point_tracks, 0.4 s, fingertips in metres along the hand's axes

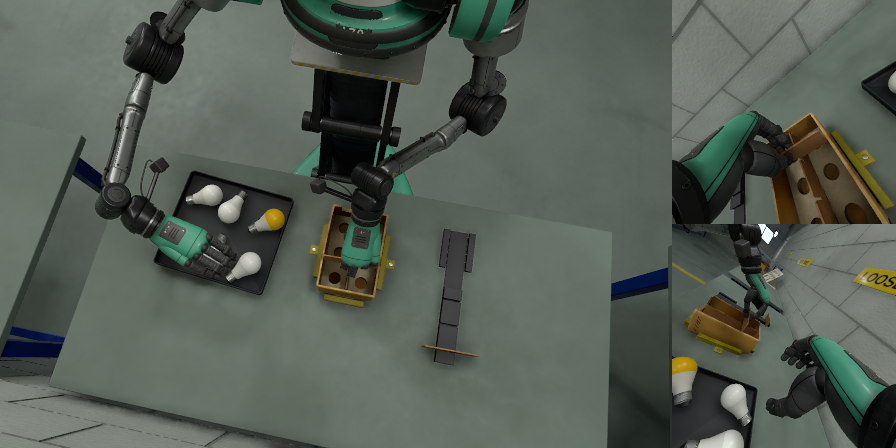R -244 60 936, 34 43 84, 83 29 -48, 64, tips 15 7 125, 21 86 126, 4 87 125, -12 87 122, -28 89 109. L 35 79 998, 1 34 94, 19 -92 33, 0, tips 15 -41 124, 24 -54 125, 7 -54 125, -10 -43 56, -22 -42 51. Base. Camera 1941, -1 -29 -96
0: (180.2, 227.7, 0.836)
1: (202.7, 245.9, 0.956)
2: (231.1, 258.9, 0.916)
3 thumb: (0.015, 0.007, 0.125)
4 index: (0.021, 0.086, 0.126)
5 middle: (0.004, 0.087, 0.125)
6 ring: (-0.012, 0.087, 0.122)
7 little: (-0.028, 0.089, 0.109)
10: (352.3, 242.5, 0.885)
11: (351.6, 254.6, 1.001)
12: (350.0, 263.2, 0.995)
13 thumb: (0.015, -0.041, 0.124)
14 index: (0.024, -0.054, 0.125)
15 middle: (0.007, -0.054, 0.125)
16 ring: (-0.010, -0.043, 0.056)
17 little: (-0.022, -0.042, 0.051)
base: (0.000, 0.000, 0.000)

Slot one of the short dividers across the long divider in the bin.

0: (180.2, 227.5, 0.836)
1: (202.6, 245.8, 0.956)
2: (231.1, 258.8, 0.915)
3 thumb: (0.015, 0.007, 0.124)
7 little: (-0.028, 0.090, 0.109)
10: (352.0, 243.4, 0.896)
11: (351.4, 255.3, 1.012)
12: (349.7, 263.8, 1.005)
13 thumb: (0.016, -0.052, 0.120)
14 index: (0.022, -0.050, 0.123)
15 middle: (0.006, -0.049, 0.122)
17 little: (-0.022, -0.041, 0.052)
